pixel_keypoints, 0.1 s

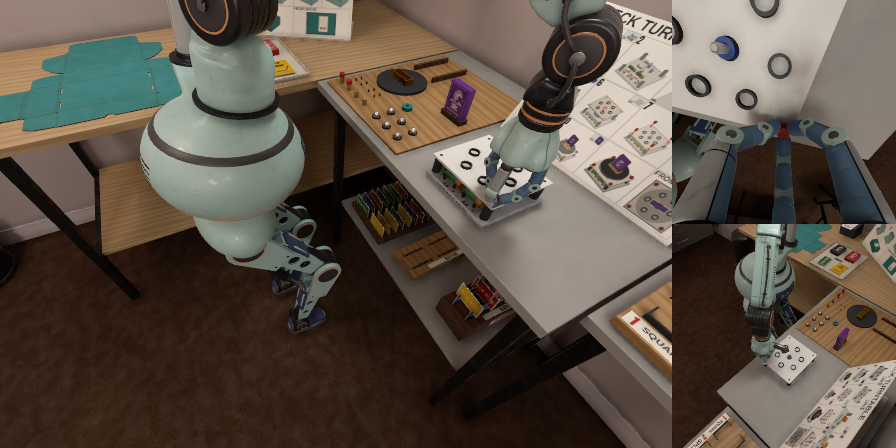R 286 -51 575, -2 64 76, 23 75 -62, 9, tips 0 -13 146, 10 6 145, -11 6 146. Base. Camera 1278, 2 -64 -77

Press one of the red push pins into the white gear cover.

R687379514653456507660468517t500519489i479487486m520485485 B500500500
